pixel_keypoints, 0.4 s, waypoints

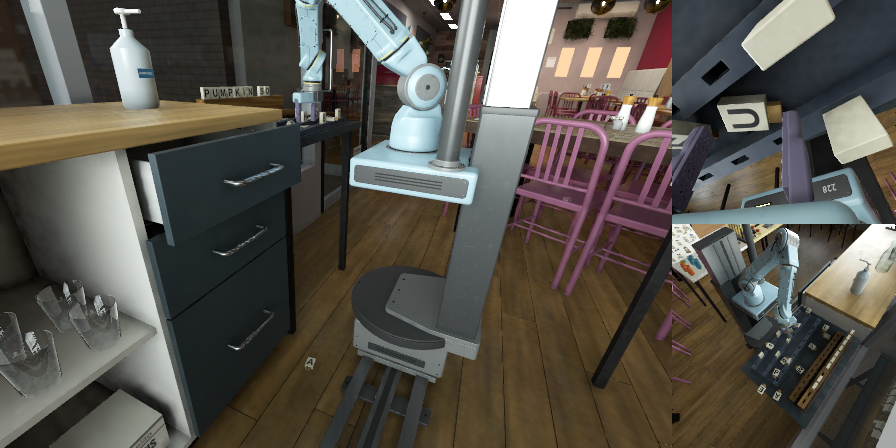R -89 -398 1180, -4 90 43, 68 -29 67, 60. Base. Camera 982, 3 -91 -42

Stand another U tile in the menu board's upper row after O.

R475299509468351511482349505 B500500500
